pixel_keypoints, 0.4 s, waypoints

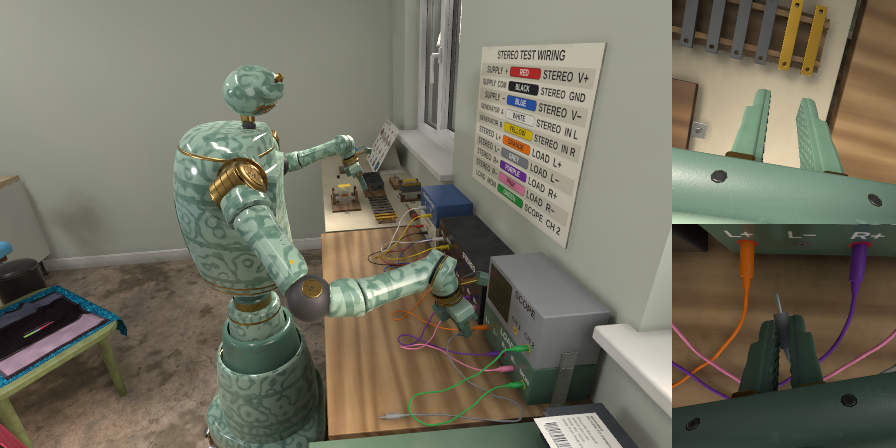R 314 259 949, 44 76 48, 30 37 -88, 10. L 124 -163 1696, 45 80 39, 6 41 -91, 23. Base. Camera 707, -7 -91 -41

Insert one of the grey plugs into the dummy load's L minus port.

R618612523633659506635668515 L515408500 B500500500
